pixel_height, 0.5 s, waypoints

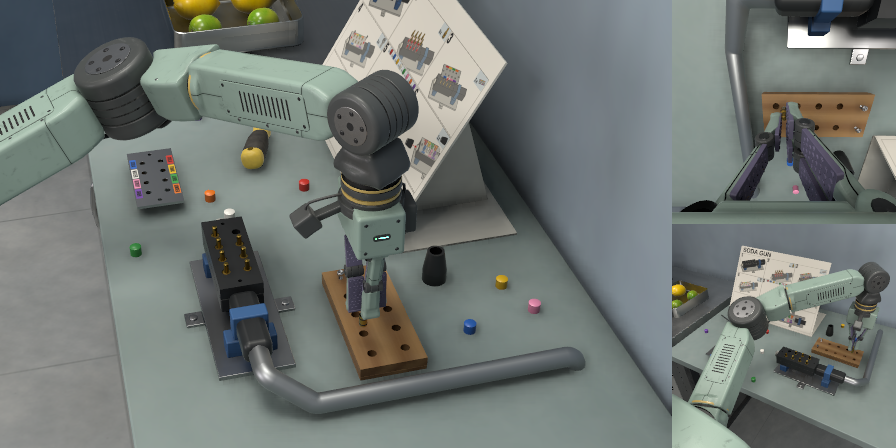R 39 818 957, 0 100 0, -25 0 97, 4. Camera 905, 0 60 80, 100 0 0

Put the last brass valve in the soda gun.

R261207124500500500496
